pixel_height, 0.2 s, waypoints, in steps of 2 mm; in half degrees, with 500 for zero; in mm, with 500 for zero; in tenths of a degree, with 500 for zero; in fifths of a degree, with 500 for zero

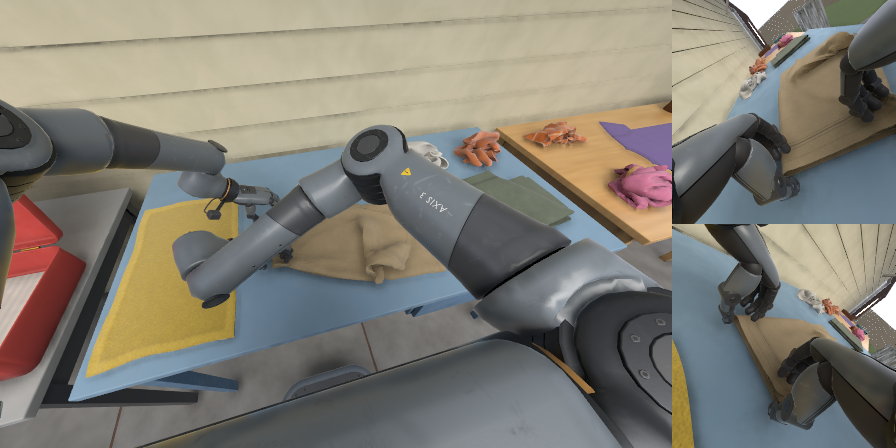R -176 541 306, 6 100 5, 71 -8 70, 36, tips 17 20 123, 26 73 124, 6 73 124, -15 74 121. L -211 539 451, 8 100 3, -90 9 -42, 36, tips 16 -20 124, 26 -73 125, 6 -73 124, -15 -73 121. Base. Head -14 52. Camera 1388, 0 78 62, 100 0 0

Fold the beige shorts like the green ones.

R271258421500500500501t500499500i500500500m500500500r500500500 L268218422500500500501t500500500i500500500m500500500r500500500 B500500500 E499500
